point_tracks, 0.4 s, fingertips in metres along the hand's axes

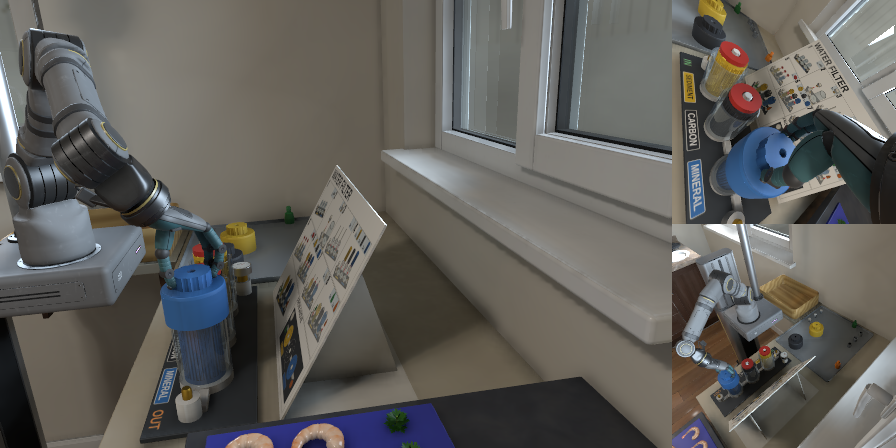R -204 71 709, 5 96 29, 71 -24 66, 46, tips 13 10 104, 18 68 106, 4 68 105. Base. Camera 449, -5 -95 -29
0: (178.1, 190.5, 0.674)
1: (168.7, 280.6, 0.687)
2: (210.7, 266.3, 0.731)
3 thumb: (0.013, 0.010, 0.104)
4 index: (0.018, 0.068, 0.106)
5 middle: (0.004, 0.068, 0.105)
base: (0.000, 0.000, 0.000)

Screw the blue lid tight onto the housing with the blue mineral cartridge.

0: (180.2, 191.0, 0.677)
1: (176.3, 272.4, 0.718)
2: (208.5, 274.3, 0.705)
3 thumb: (0.016, 0.038, 0.098)
4 index: (0.017, 0.050, 0.102)
5 middle: (0.005, 0.058, 0.103)
